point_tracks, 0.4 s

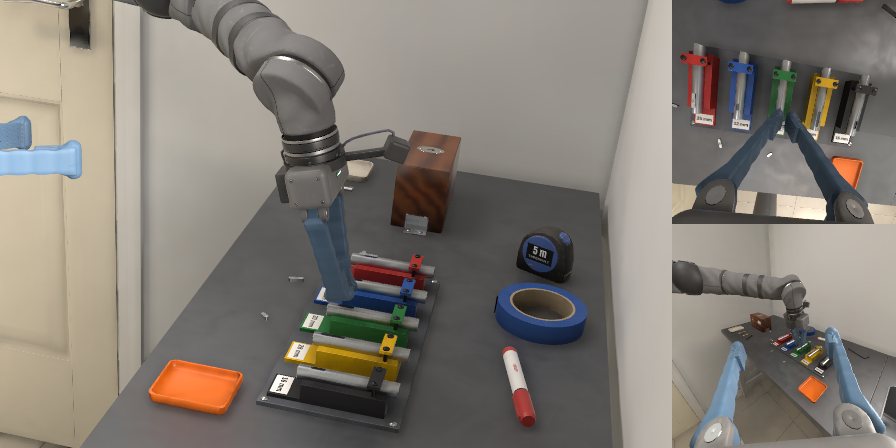R -283 -75 949, 82 -11 57, 57 25 -78, 124. L 5 73 1147, 18 91 36, -22 40 -89, 3. Camera 620, 8 -90 -42
0: (-90.0, 154.4, 0.882)
1: (17.8, 132.1, 1.006)
2: (69.0, 159.6, 0.893)
10: (320.1, 190.6, 1.104)
11: (336.9, 290.5, 1.137)
12: (341.2, 281.4, 1.158)

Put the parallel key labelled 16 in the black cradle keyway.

0: (-90.2, 154.4, 0.881)
1: (17.7, 132.2, 1.005)
2: (68.9, 159.7, 0.893)
10: (283.3, 219.7, 1.026)
11: (316.7, 323.5, 1.057)
12: (321.0, 314.5, 1.074)
